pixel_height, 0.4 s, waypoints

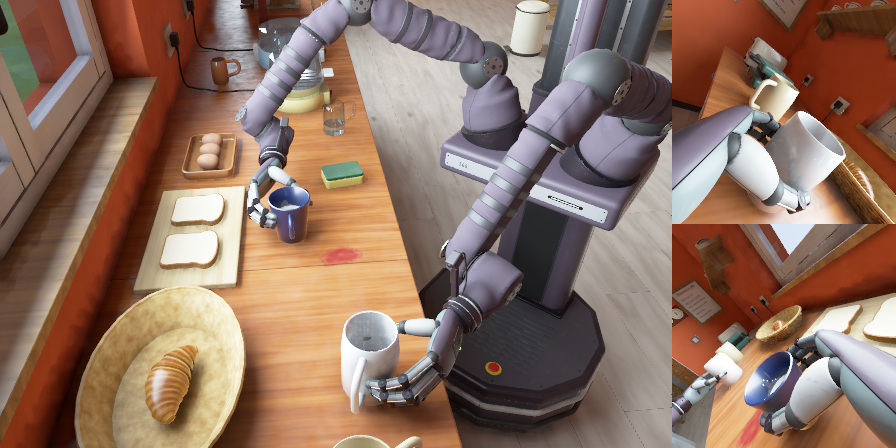R -110 666 903, 59 27 -76, -79 0 -62, 72, tips 15 -1 140, 21 87 141, 4 86 140, -12 85 136, -27 85 121. L 44 675 518, -96 29 -6, -5 3 100, 79, tips 18 4 140, 21 -90 141, 4 -91 141, -13 -91 136, -27 -88 120. Camera 737, -1 62 79, 100 2 0

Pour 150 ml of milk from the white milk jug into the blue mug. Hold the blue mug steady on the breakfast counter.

R289208072500500500485t501515500i500490499m500497499r501497499l500500500 L372358063500500500485t501463497i499520498m500510499r501505500l500500500
